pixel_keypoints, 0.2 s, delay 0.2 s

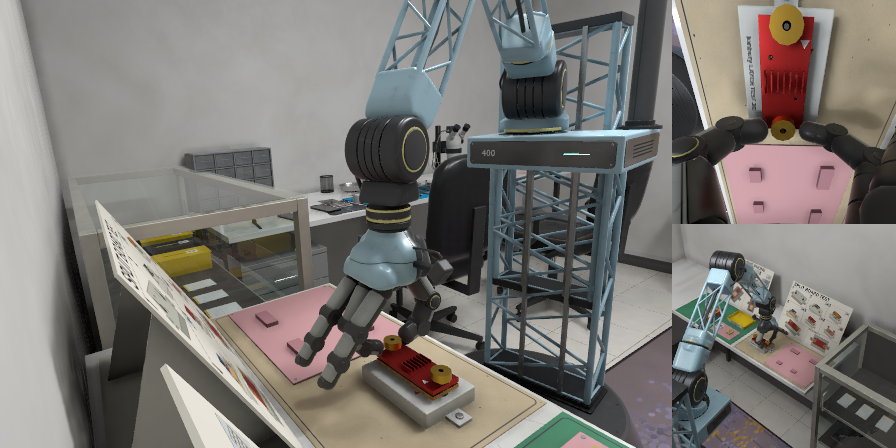R 79 174 596, 5 97 24, -85 17 -50, 32, tips 0 -29 158, 30 124 158, 0 26 160, -30 124 158. Camera 357, -6 -97 -24

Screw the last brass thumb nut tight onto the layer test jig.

R552562501556670509552692490t500505500i500500500m500494500r500501500
